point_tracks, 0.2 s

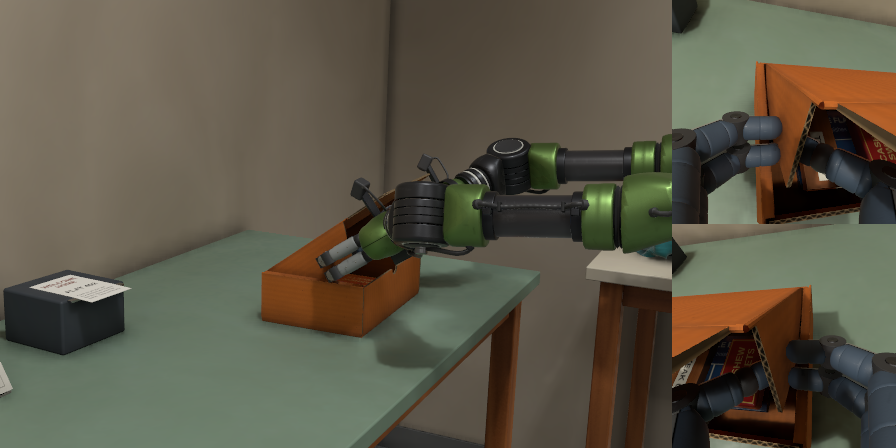R 82 18 1551, -84 47 26, 25 -9 96, 0, tips 0 -7 129, 12 10 129, -12 9 131. L -4 58 1358, -67 40 62, 55 -28 78, 0, tips 0 7 129, 12 -10 129, -12 -9 131. Base. Camera 455, 3 -97 -22
0: (449.1, 198.6, 1.519)
1: (383.9, 234.5, 1.541)
2: (386.3, 233.3, 1.560)
3: (0.000, -0.007, 0.129)
4: (0.012, 0.010, 0.129)
5: (-0.012, 0.009, 0.131)
10: (391.5, 230.7, 1.283)
11: (335.7, 261.5, 1.365)
12: (328.0, 265.9, 1.350)
13: (0.000, 0.007, 0.129)
14: (0.012, -0.010, 0.129)
15: (-0.012, -0.009, 0.131)
base: (0.000, 0.000, 0.000)

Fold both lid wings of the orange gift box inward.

0: (448.3, 199.7, 1.520)
1: (383.4, 236.2, 1.541)
2: (385.7, 234.8, 1.560)
3: (0.000, -0.006, 0.129)
4: (0.012, 0.009, 0.129)
5: (-0.012, 0.008, 0.131)
10: (390.5, 231.7, 1.284)
11: (335.5, 262.7, 1.367)
12: (327.5, 267.3, 1.352)
13: (0.000, -0.003, 0.121)
14: (0.012, 0.000, 0.126)
15: (-0.012, 0.000, 0.125)
